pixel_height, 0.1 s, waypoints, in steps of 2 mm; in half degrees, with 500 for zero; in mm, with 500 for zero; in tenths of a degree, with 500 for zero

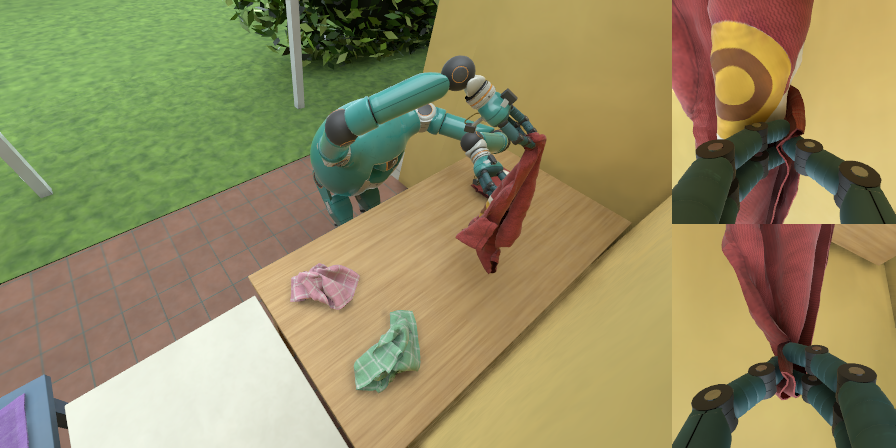R 464 432 629, 79 50 -36, 40 2 92, 0, tips 0 -4 146, 12 7 148, -12 4 147. L 520 658 676, 20 13 -97, 98 0 20, 0, tips 0 6 146, 12 -3 147, -12 -3 148. Base. Camera 1763, 2 76 65, 100 -2 0

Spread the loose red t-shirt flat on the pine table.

R530146663492496504500t500533476i500471484m500475485 L512193558505502492500t500468478i500525485m500528483 B500499500
